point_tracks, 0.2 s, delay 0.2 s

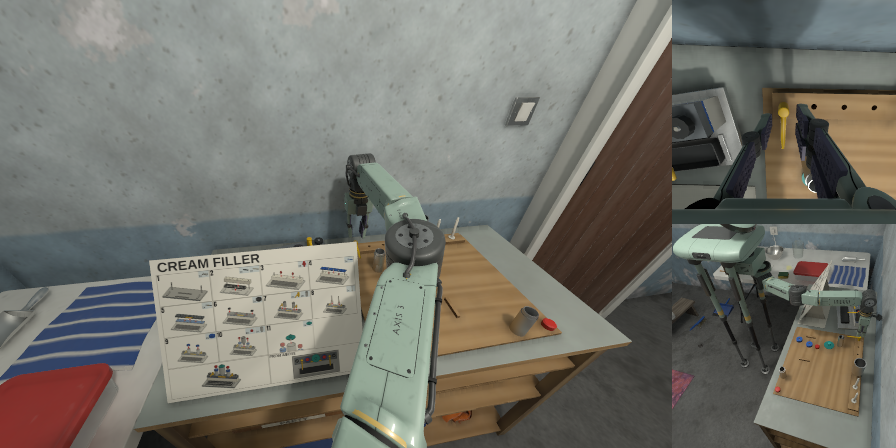R 72 27 828, 0 80 60, 98 -10 14, 30. Base. Head -9 34. Camera 1362, 0 -83 -55
0: (357.4, 201.6, 0.756)
1: (348.4, 231.2, 0.824)
2: (362.2, 229.7, 0.832)
base: (0.000, 0.000, 0.000)
head: (-0.150, 0.588)

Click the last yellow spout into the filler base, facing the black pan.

0: (357.0, 209.7, 0.773)
1: (347.9, 237.9, 0.841)
2: (361.4, 236.6, 0.849)
